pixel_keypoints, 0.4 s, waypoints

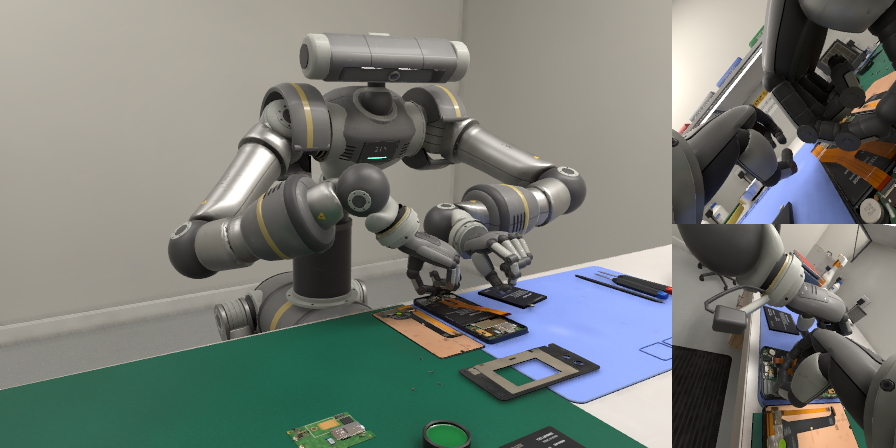R 149 107 781, 9 95 31, 100 -9 -2, 0, tips 14 34 90, 16 44 92, 5 36 61, -8 34 54, -18 33 49. L 248 91 731, 35 80 -49, -11 56 82, 2, tips 15 -29 91, 15 -50 91, 5 -37 63, -8 -33 55, -18 -33 50. Camera 298, 0 -97 -23

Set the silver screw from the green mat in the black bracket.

R596497501592612501605610501t500501500i500500499m500500501r500500500l501500500 L635494500t500501500i500500500m500500500r500500500l499500500
